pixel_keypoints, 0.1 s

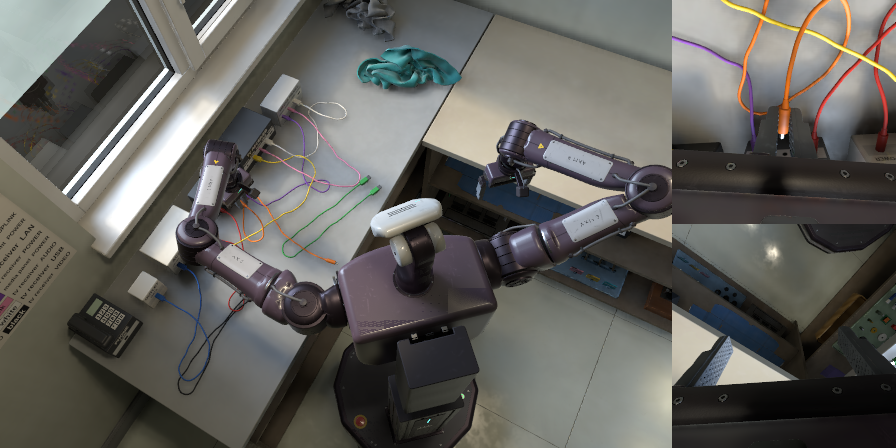R 443 -92 1474, 8 43 90, -97 23 -2, 110. L -289 -65 1699, 7 42 91, -62 73 -29, 11. Base. Camera 1561, -8 -42 -90

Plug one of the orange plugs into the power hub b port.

R672413500687439500640456500 L390437516398468516402461515 B500500500
